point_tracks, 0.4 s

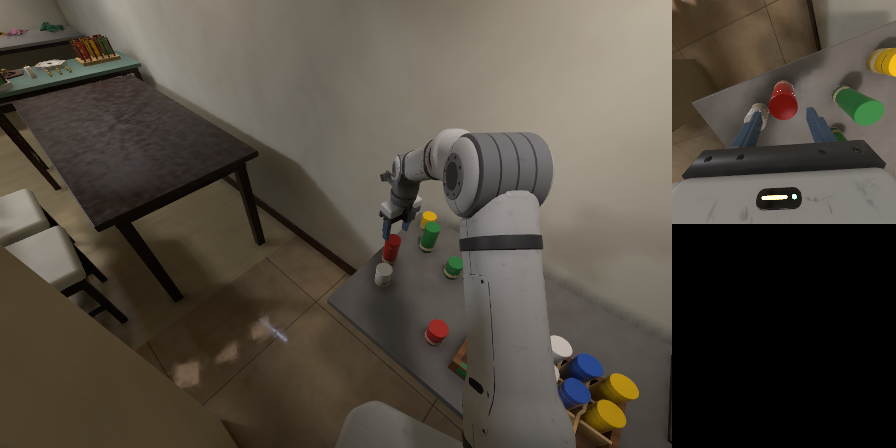R 180 22 866, 0 71 71, 85 -37 37, 64. Base. Camera 773, 0 -71 -71
0: (401.2, 199.8, 0.781)
1: (383.7, 235.6, 0.850)
2: (405.3, 225.0, 0.881)
base: (0.000, 0.000, 0.000)

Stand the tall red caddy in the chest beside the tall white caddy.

0: (399.9, 203.1, 0.791)
1: (382.6, 238.0, 0.861)
2: (403.9, 227.6, 0.892)
